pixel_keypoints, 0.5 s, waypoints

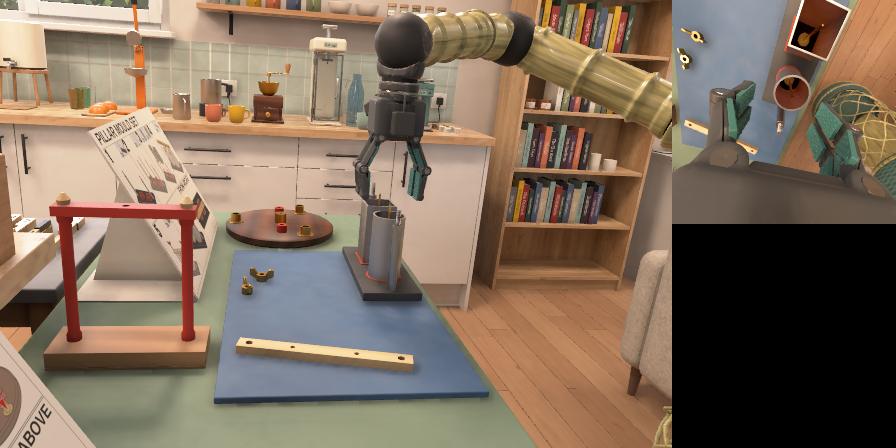R 88 -57 886, -6 96 28, 98 1 19, 78. Camera 378, 7 -96 -28

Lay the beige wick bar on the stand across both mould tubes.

R534365356511496342542485382
